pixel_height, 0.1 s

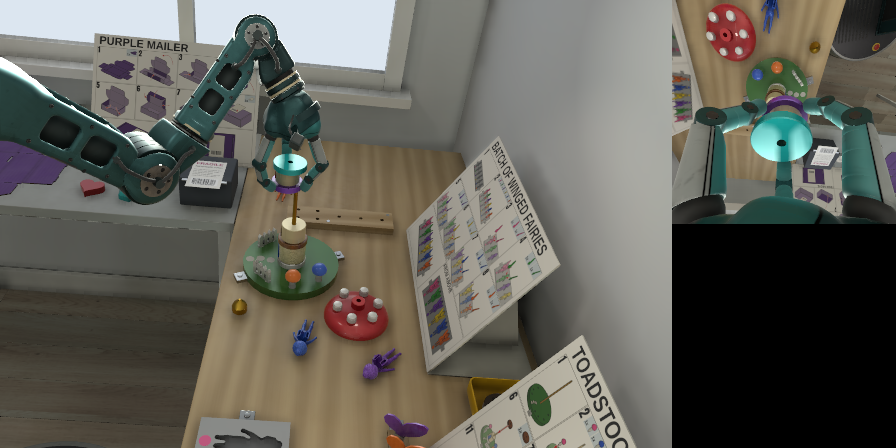R -31 536 879, 0 100 0, -93 0 38, 50, tips 0 -32 152, 30 17 152, -29 17 152. Base. Camera 785, 6 58 81, 100 -10 0

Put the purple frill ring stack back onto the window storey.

R295164256501500500485t500515495i481488492m520488491 B500500500
